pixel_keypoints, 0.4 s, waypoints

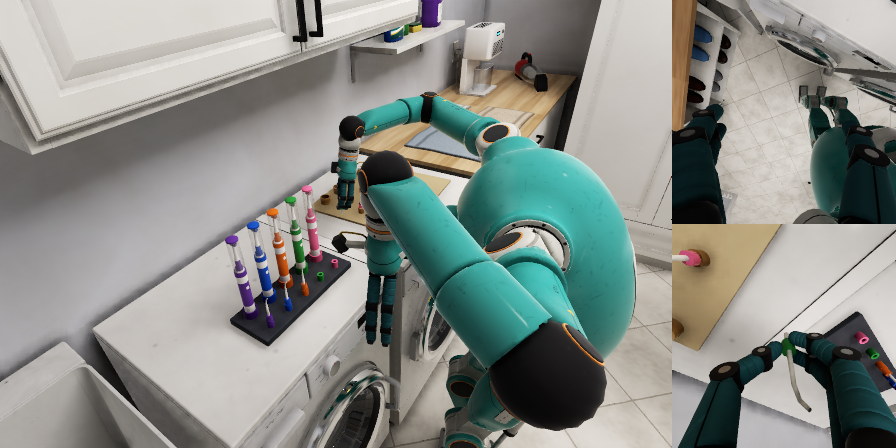R 18 -64 1260, -11 87 48, 21 50 -84, 5, tips 0 -10 145, 12 13 146, -12 12 146. L 84 131 685, 7 83 55, 26 -54 80, 126, tips 0 75 145, 12 -74 147, -12 -74 147. Base. Camera 772, -7 -83 -55

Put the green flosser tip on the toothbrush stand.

R512438424505492429506496435t500503499i500496498m500497498 L549529500555573500541664500 B500500500
